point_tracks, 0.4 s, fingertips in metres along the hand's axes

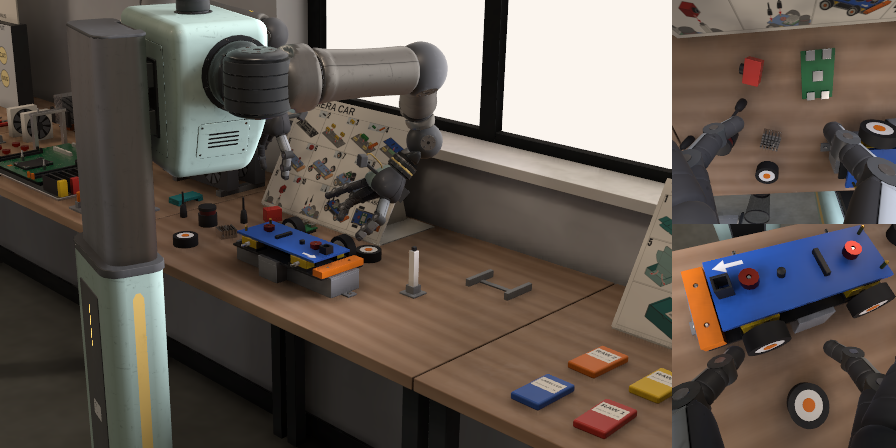R 34 -1 2258, -65 75 6, -41 -42 81, 75, tips 0 -47 145, 23 102 129, 0 46 147, -23 102 129. L -145 -131 2487, 0 94 33, 57 27 -77, 76, tips 0 48 145, 23 -103 129, 0 -46 146, -23 -103 129. Base. Camera 1623, 0 -94 -33
0: (388.2, 180.1, 2.251)
1: (360.7, 232.3, 2.220)
2: (341.8, 213.4, 2.297)
3 thumb: (0.000, -0.047, 0.145)
4 index: (0.023, 0.102, 0.129)
5 middle: (0.000, 0.046, 0.147)
6 ring: (-0.023, 0.102, 0.129)
10: (272.1, 116.9, 2.447)
11: (284.0, 171.7, 2.450)
12: (262.5, 162.2, 2.524)
13 thumb: (0.000, 0.048, 0.145)
14 index: (0.023, -0.103, 0.129)
15 middle: (0.000, -0.046, 0.146)
16 ring: (-0.023, -0.103, 0.129)
base: (0.000, 0.000, 0.000)

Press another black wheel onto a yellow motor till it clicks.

0: (399.3, 189.4, 2.259)
1: (360.6, 236.2, 2.256)
2: (361.3, 217.2, 2.343)
3 thumb: (0.000, -0.048, 0.145)
5 middle: (0.000, 0.045, 0.146)
10: (272.2, 116.9, 2.447)
11: (284.2, 171.8, 2.449)
12: (262.5, 162.2, 2.524)
13 thumb: (0.000, 0.047, 0.145)
15 middle: (0.000, -0.046, 0.147)
16 ring: (-0.023, -0.102, 0.129)
